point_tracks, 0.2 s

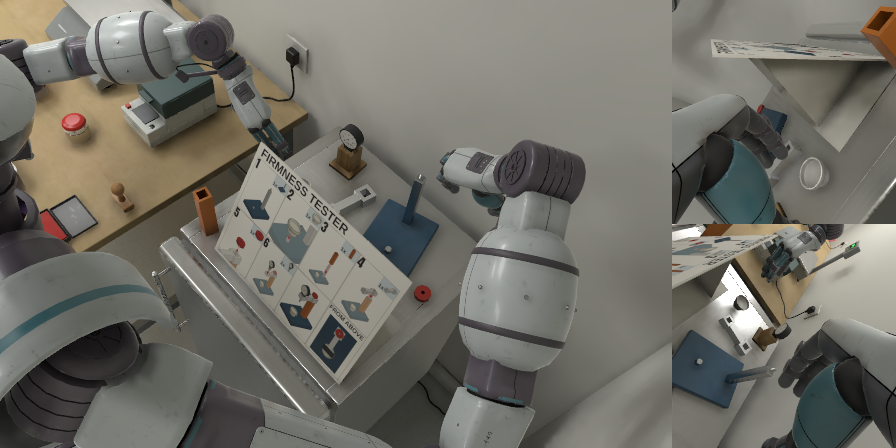R 247 -50 1016, 29 30 91, -70 -58 42, 60, tips 21 18 153, 30 98 155, 6 98 154. L -154 -199 1310, 28 40 87, -49 -72 49, 75, tips 21 -10 153, 30 -106 155, 6 -106 154. Base. Camera 1150, 7 -54 -84
0: (468.2, 168.8, 0.907)
1: (492.1, 207.4, 1.000)
2: (455.9, 182.3, 1.033)
3: (0.021, 0.018, 0.153)
4: (0.030, 0.098, 0.155)
5: (0.006, 0.098, 0.154)
10: (245.9, 105.9, 1.206)
11: (259.0, 123.1, 1.334)
12: (277.0, 149.9, 1.287)
13: (0.021, -0.010, 0.153)
14: (0.030, -0.106, 0.155)
15: (0.006, -0.106, 0.154)
base: (0.000, 0.000, 0.000)

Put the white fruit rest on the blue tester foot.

0: (468.5, 169.1, 0.907)
1: (492.3, 207.6, 1.000)
2: (456.1, 182.5, 1.033)
3: (0.021, 0.017, 0.153)
4: (0.030, 0.099, 0.154)
5: (0.006, 0.099, 0.154)
10: (256.0, 128.4, 1.211)
11: (271.5, 142.5, 1.339)
12: (284.7, 172.5, 1.291)
13: (0.021, -0.011, 0.153)
14: (0.030, -0.105, 0.155)
